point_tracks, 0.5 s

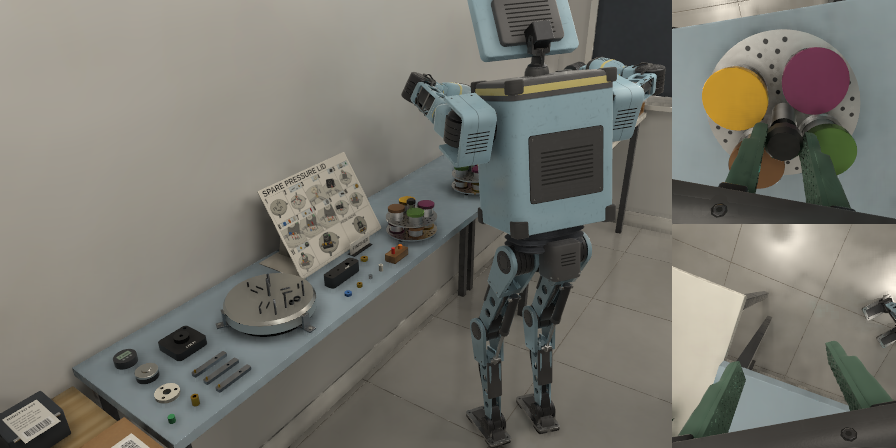R 983 -417 2331, 17 90 41, -8 43 -90, 72. L 549 -264 2239, 6 90 43, -87 26 -42, 30. Base. Camera 895, -7 -90 -43
0: (574.0, 93.0, 2.281)
1: (570.5, 118.9, 2.372)
2: (577.1, 124.9, 2.290)
10: (475.1, 126.6, 2.188)
11: (468.8, 157.5, 2.229)
12: (478.5, 154.9, 2.249)
base: (0.000, 0.000, 0.000)

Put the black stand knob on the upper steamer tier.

0: (574.1, 93.0, 2.281)
1: (570.6, 118.9, 2.372)
2: (577.2, 124.9, 2.290)
10: (475.1, 128.9, 2.192)
11: (469.6, 159.5, 2.234)
12: (477.8, 157.3, 2.252)
